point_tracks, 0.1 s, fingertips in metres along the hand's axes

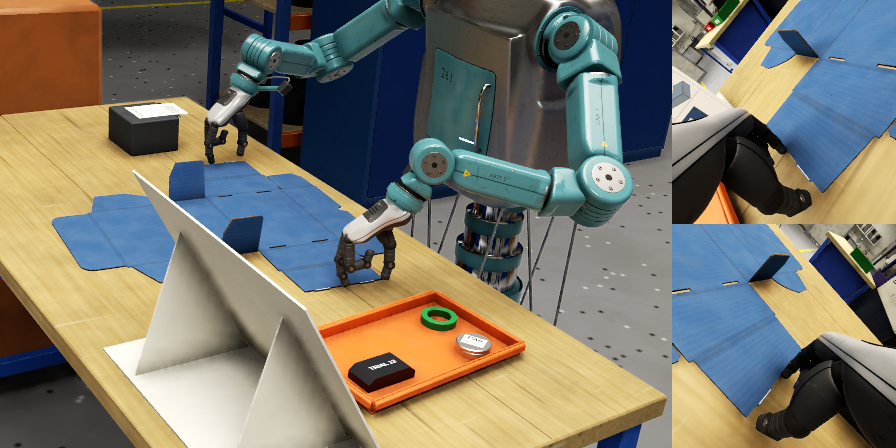R -232 -147 2150, -2 89 46, -79 27 -55, 36, tips 15 12 124, 14 82 126, 6 44 74. L 48 85 1685, 1 90 43, 95 -14 28, 36, tips 15 -12 124, 14 -82 125, 6 -44 74. Base. Camera 765, 9 -91 -40
0: (222.9, 99.1, 2.095)
1: (235.9, 150.0, 2.166)
2: (213.5, 156.1, 2.135)
3 thumb: (0.015, 0.012, 0.124)
4 index: (0.014, 0.082, 0.126)
5 middle: (0.006, 0.044, 0.074)
10: (364.9, 208.5, 1.634)
11: (380.2, 272.1, 1.693)
12: (348.5, 277.3, 1.678)
13 thumb: (0.015, -0.012, 0.124)
14 index: (0.014, -0.082, 0.125)
15 middle: (0.006, -0.044, 0.074)
base: (0.000, 0.000, 0.000)

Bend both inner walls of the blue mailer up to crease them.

0: (221.7, 92.8, 2.095)
1: (237.1, 145.1, 2.159)
2: (214.7, 151.2, 2.128)
4 index: (0.016, 0.082, 0.125)
10: (366.7, 203.5, 1.623)
11: (380.2, 264.8, 1.691)
12: (347.8, 269.9, 1.675)
14 index: (0.016, -0.084, 0.126)
